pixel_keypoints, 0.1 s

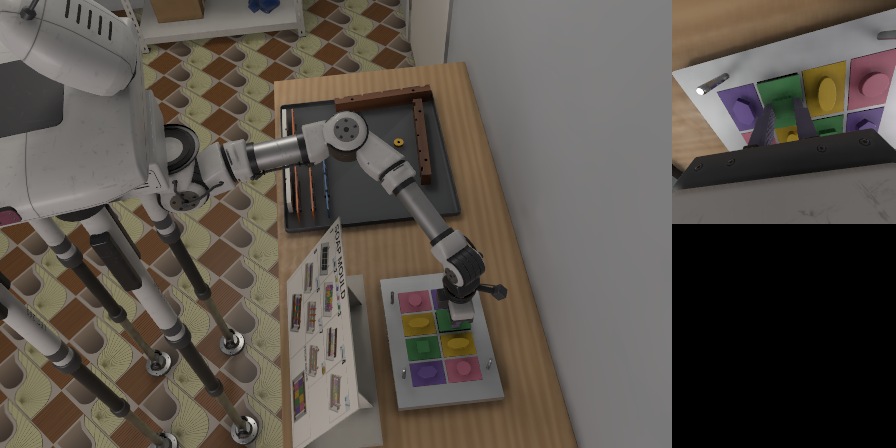R 272 213 1398, 7 57 82, 8 82 -57, 27. Base. Camera 1336, -7 -56 -82

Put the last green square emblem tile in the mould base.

R621599500614624499618646502 B500500500
